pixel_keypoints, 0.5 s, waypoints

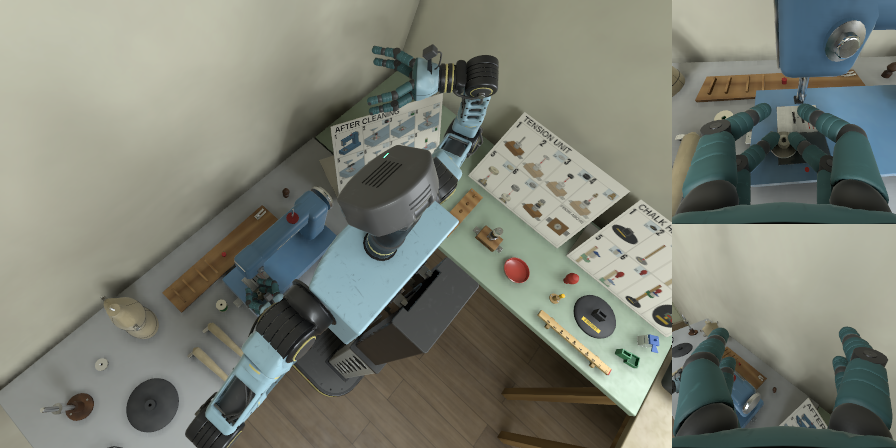R 89 -317 873, -98 -4 20, 10 -95 30, 112, tips 19 -66 131, 19 66 131, -19 66 131, -19 -66 131. L -235 198 1185, -65 -44 62, 73 -59 34, 26, tips 19 21 131, 19 -21 131, -19 -12 132, -19 12 132. Base. Camera 1290, 12 -38 -92

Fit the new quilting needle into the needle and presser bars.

R595282500 L447612521428576517419589519t500500500i500500500m500512495r500488495 B500500500
